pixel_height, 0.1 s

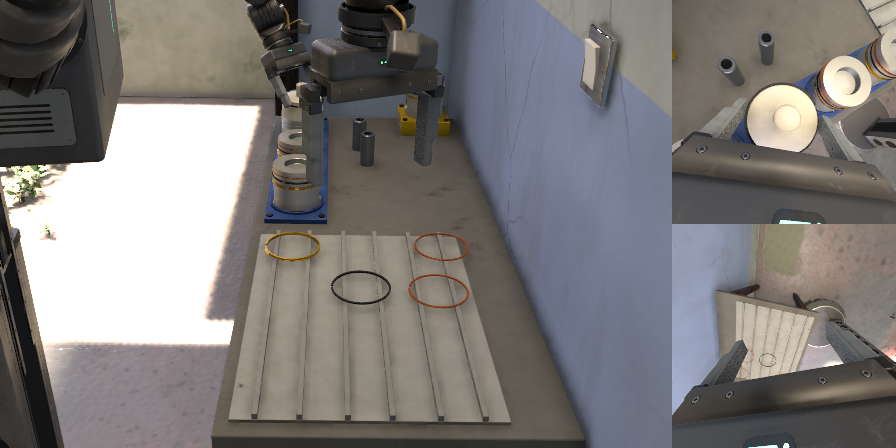R 39 291 672, 0 100 0, -90 0 -43, 110. L -68 560 1673, 43 82 -37, -65 0 -76, 99. Base. Camera 700, 1 47 88, 100 -2 0

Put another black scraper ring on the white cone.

R370161409 L302099131500500500507 B500500500
